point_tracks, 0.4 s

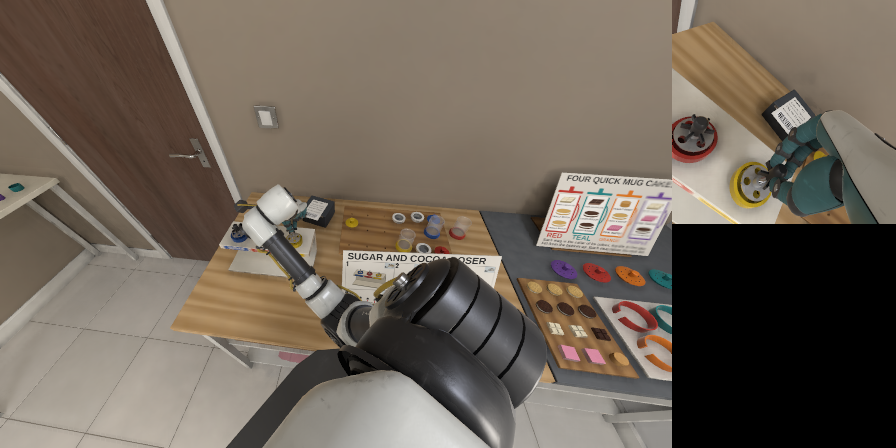R -145 9 728, 0 67 74, 1 -74 67, 6, tips 14 37 124, 24 60 125, 6 56 125, -10 43 56, -22 42 51. Base. Head -49 47. Camera 757, 0 -68 -73
0: (284.3, 197.7, 0.640)
1: (289.7, 228.6, 0.720)
2: (290.9, 222.7, 0.737)
3: (0.014, 0.037, 0.124)
4: (0.024, 0.060, 0.125)
5: (0.006, 0.056, 0.125)
6: (-0.010, 0.043, 0.056)
7: (-0.022, 0.042, 0.051)
base: (0.000, 0.000, 0.000)
head: (-0.854, 0.818)

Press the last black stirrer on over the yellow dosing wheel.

0: (286.5, 199.9, 0.636)
1: (290.4, 228.6, 0.722)
2: (291.3, 223.8, 0.735)
3: (0.015, 0.047, 0.121)
4: (0.022, 0.052, 0.123)
5: (0.006, 0.052, 0.123)
6: (-0.011, 0.042, 0.056)
